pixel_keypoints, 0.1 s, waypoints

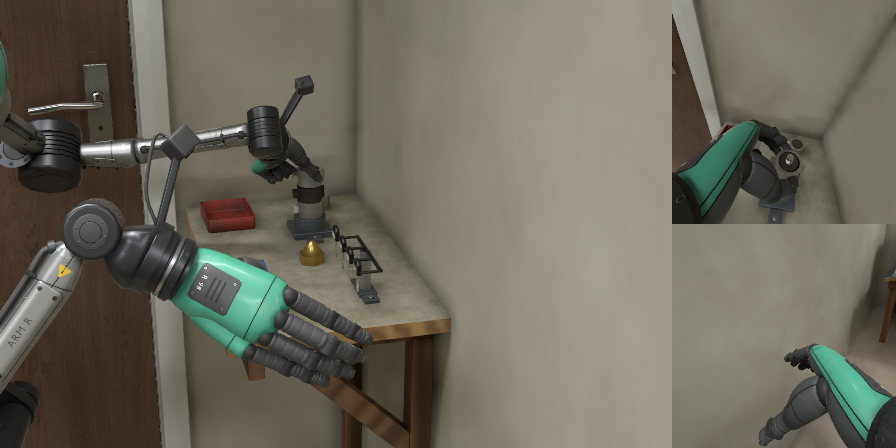R -19 87 971, 60 32 73, 65 33 -68, 96, tips 15 -12 123, 21 106 124, 4 106 125, -13 107 122, -28 104 102. L -50 -89 1772, 58 48 66, 60 29 -74, 35, tips 15 -22 124, 24 -72 125, 6 -72 125, -10 -40 63, -21 -39 57. Base. Camera 692, 0 -93 -37

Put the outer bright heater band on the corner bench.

R394584500 L426346495477408498463399492t502475493i499513497m500513496r500500497l501500498 B500500500
